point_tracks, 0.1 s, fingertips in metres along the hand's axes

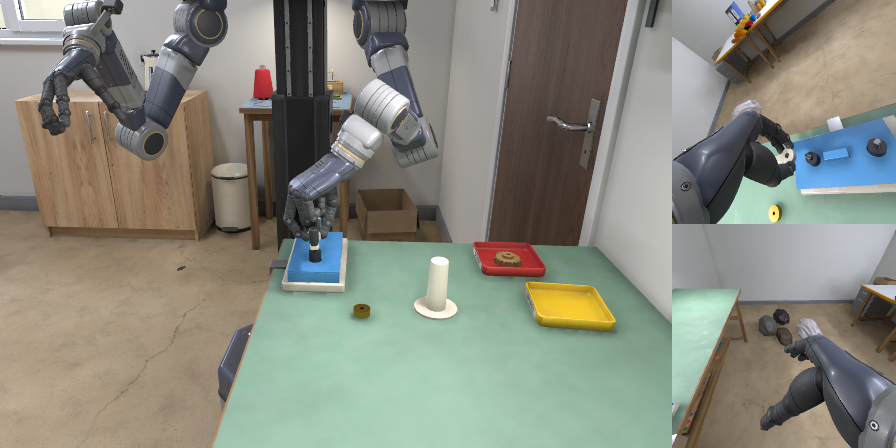R -421 -183 902, 46 89 3, -46 27 -84, 96, tips 15 -12 123, 21 106 124, 4 106 125, -13 107 122, -28 104 102. L -40 12 890, 0 93 38, 96 -10 24, 16, tips 14 -29 124, 24 -59 126, 6 -60 124, -10 -41 57, -21 -40 52. Base. Camera 459, 1 -92 -38
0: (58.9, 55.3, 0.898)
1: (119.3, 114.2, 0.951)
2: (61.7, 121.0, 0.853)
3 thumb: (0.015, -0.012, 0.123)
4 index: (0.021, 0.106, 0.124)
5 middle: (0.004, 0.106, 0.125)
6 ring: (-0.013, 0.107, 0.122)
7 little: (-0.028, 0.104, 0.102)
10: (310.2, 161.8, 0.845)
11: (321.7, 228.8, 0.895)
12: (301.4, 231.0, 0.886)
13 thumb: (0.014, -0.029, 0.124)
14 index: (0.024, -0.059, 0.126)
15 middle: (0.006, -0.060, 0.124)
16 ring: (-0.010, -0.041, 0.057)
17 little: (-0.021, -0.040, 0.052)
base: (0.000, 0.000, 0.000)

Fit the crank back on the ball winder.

0: (58.8, 55.4, 0.898)
1: (119.3, 114.2, 0.951)
2: (61.6, 121.1, 0.853)
10: (310.9, 157.7, 0.863)
11: (318.6, 224.0, 0.911)
12: (306.8, 225.0, 0.907)
13 thumb: (0.018, -0.047, 0.119)
14 index: (0.022, -0.049, 0.122)
15 middle: (0.006, -0.054, 0.122)
16 ring: (-0.010, -0.042, 0.057)
17 little: (-0.021, -0.041, 0.051)
